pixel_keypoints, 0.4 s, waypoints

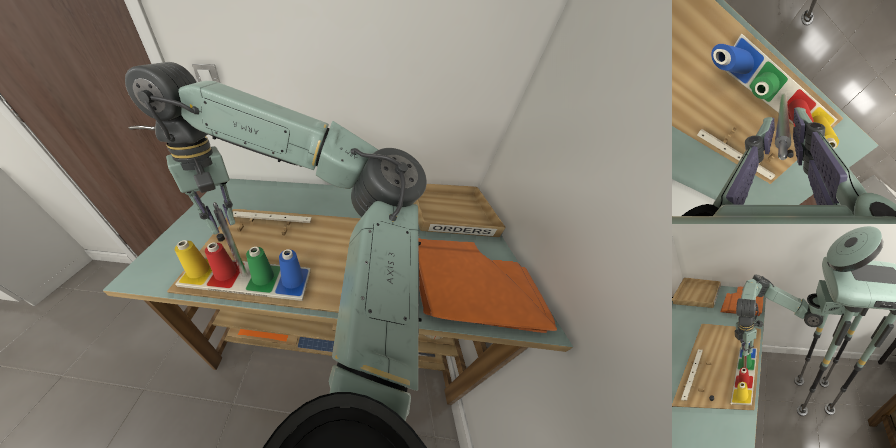R -253 -10 492, 0 76 64, -84 35 -42, 24. Base. Camera 1311, 0 -77 -64

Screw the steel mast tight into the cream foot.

R364416499389489490380494509 B500500500
